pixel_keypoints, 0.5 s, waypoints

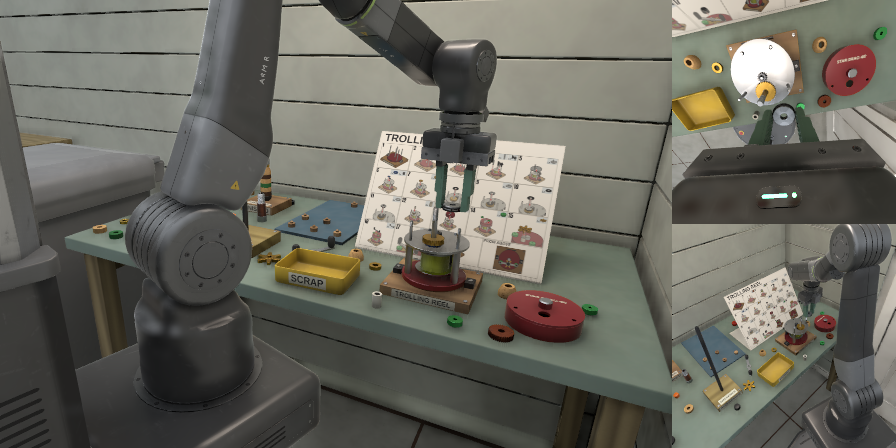R 201 -37 796, -1 94 33, 85 18 -49, 33. Base. Camera 417, 2 -94 -33

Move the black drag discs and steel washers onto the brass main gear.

R606358539594458526605460548 B500500500
